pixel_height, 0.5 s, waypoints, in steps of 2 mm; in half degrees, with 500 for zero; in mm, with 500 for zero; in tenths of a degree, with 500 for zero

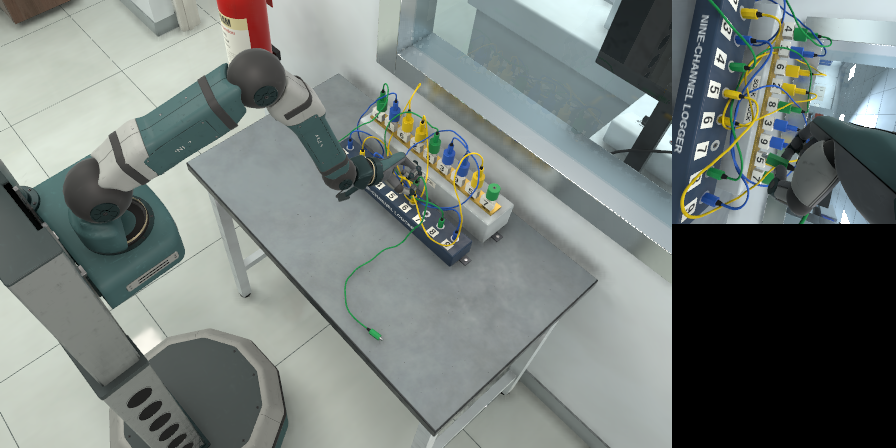R 188 1143 895, 79 57 -25, 34 -7 94, 3, tips 19 34 106, 18 58 108, 6 45 63. Base. Camera 2125, -1 82 57, 100 1 0

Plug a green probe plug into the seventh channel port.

R433197475489498492497t500505498i501494497m500500500 B500500500
